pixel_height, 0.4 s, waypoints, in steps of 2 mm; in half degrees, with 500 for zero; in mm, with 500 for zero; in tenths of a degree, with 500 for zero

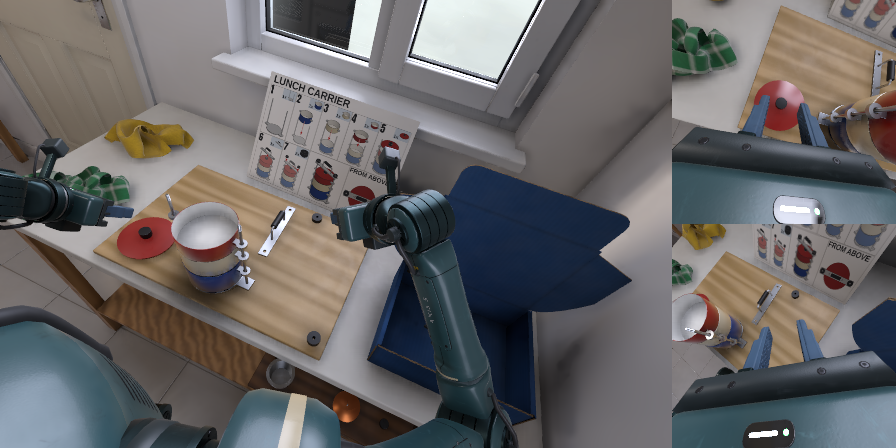R 79 404 382, -28 70 65, 92 1 39, 36. L -369 501 432, 18 76 63, 96 0 -28, 40. Base. Camera 1387, 11 74 66, 99 -14 0

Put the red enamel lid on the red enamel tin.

R347215491 L123223420499511500500 B500500500
